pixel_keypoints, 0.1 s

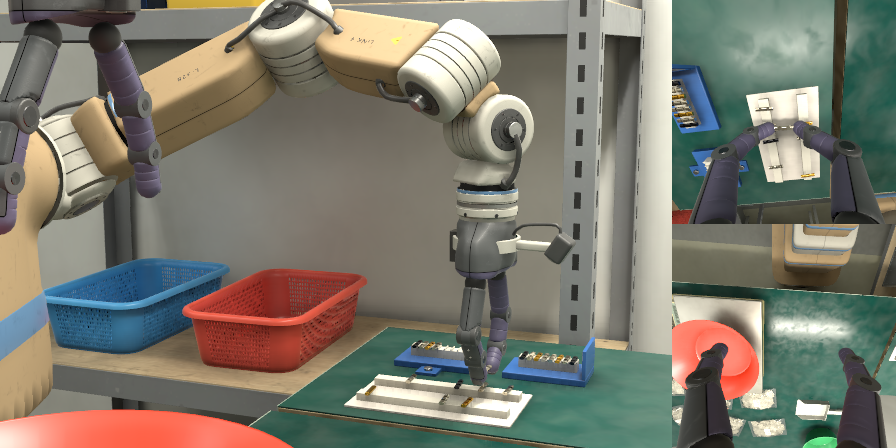R -149 -20 617, 0 99 16, 36 -15 92, 126, tips 0 -74 146, 0 74 147. L 149 140 1046, 1 99 16, -46 15 -87, 20, tips 0 19 146, 0 -18 146. Base. Camera 355, -1 -99 -16

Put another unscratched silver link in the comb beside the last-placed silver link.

R238141501167472501312427501 L636514538630689544639679531t500495498i500507498 B500500500
